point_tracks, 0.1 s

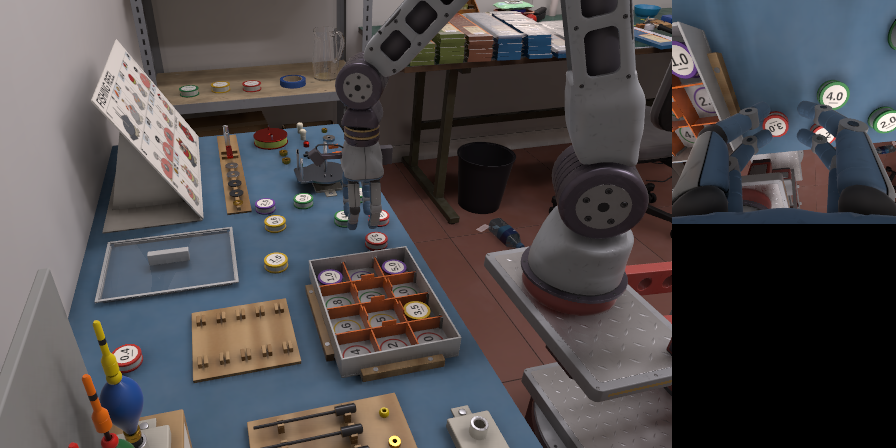R 45 -16 992, 1 84 54, -12 -53 84, 30, tips 19 -23 146, 18 23 147, -18 23 146, -18 -23 147. Camera 583, 0 -84 -54
0: (360.5, 154.6, 0.928)
1: (361.8, 221.4, 0.971)
2: (357.5, 207.4, 1.013)
3: (0.019, -0.023, 0.146)
4: (0.018, 0.023, 0.147)
5: (-0.018, 0.023, 0.146)
6: (-0.018, -0.023, 0.147)

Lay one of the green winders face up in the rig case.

0: (349.2, 144.2, 0.969)
1: (350.0, 208.4, 1.014)
2: (347.0, 195.4, 1.055)
